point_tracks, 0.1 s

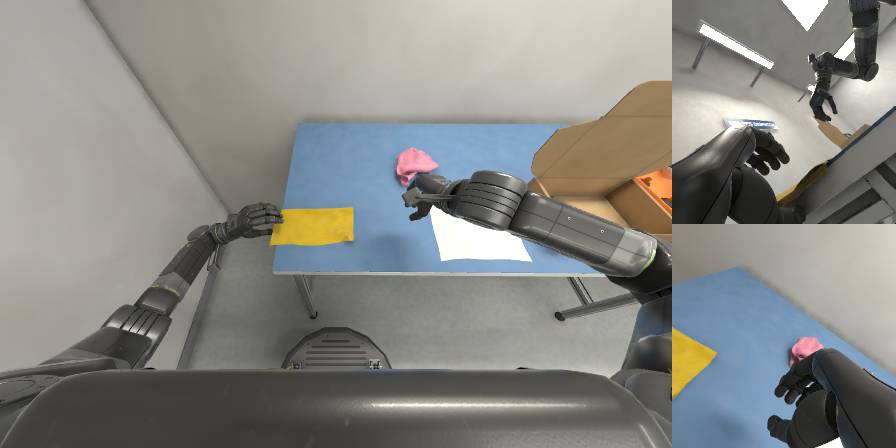R 184 -35 541, -10 47 88, -1 -88 47, 21, tips 15 29 124, 21 65 125, 4 65 125, -13 65 122, -28 67 109. L -176 4 669, 90 -2 43, -36 51 78, 50, tips 15 -14 124, 21 -79 125, 4 -79 125, -13 -80 122, -27 -81 110. Base. Head 0 54. Camera 1373, 0 -55 -83
0: (435.8, 176.2, 0.435)
1: (412.6, 215.8, 0.531)
2: (409.7, 201.4, 0.550)
3: (0.015, 0.029, 0.124)
4: (0.021, 0.065, 0.125)
5: (0.004, 0.065, 0.125)
6: (-0.013, 0.065, 0.122)
7: (-0.028, 0.067, 0.109)
10: (231.7, 225.2, 0.617)
11: (274.2, 230.0, 0.696)
12: (277.9, 218.2, 0.642)
13: (0.015, -0.014, 0.124)
14: (0.021, -0.079, 0.125)
15: (0.004, -0.079, 0.125)
16: (-0.013, -0.080, 0.122)
17: (-0.027, -0.081, 0.110)
base: (0.000, 0.000, 0.000)
head: (0.000, 0.948)

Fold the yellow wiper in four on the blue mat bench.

0: (435.8, 176.1, 0.435)
1: (412.5, 215.8, 0.531)
2: (409.7, 201.4, 0.550)
3: (0.015, 0.028, 0.124)
10: (229.8, 223.7, 0.610)
11: (272.9, 228.7, 0.689)
12: (276.5, 216.6, 0.635)
17: (-0.027, -0.081, 0.109)
head: (0.000, 0.946)
